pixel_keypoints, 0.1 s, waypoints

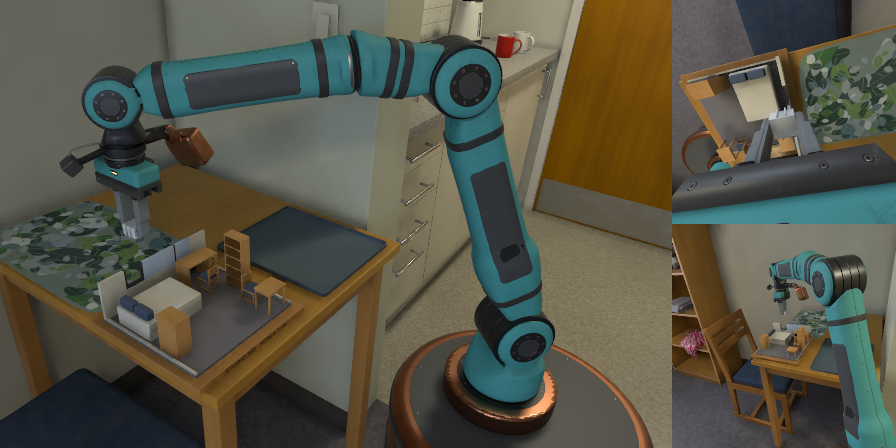R -348 2 938, -5 88 48, -83 -30 47, 31. Camera 1395, 5 -88 -48

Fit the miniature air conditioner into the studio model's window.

R284452523301549523286538518
